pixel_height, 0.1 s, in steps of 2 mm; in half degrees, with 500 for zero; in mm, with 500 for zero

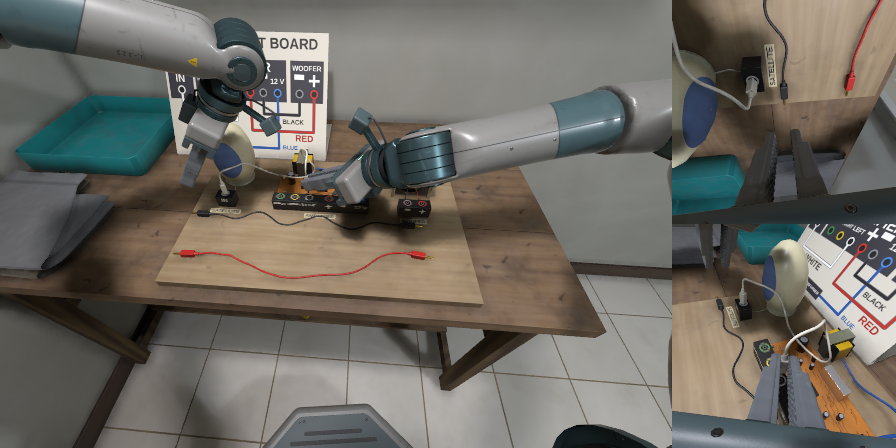R -51 391 444, -68 57 46, 56 0 83, 10. L -284 363 432, -57 82 -1, 2 0 -100, 18. Camera 1290, 0 76 65, 100 0 0

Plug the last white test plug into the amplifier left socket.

R311183446502500503490
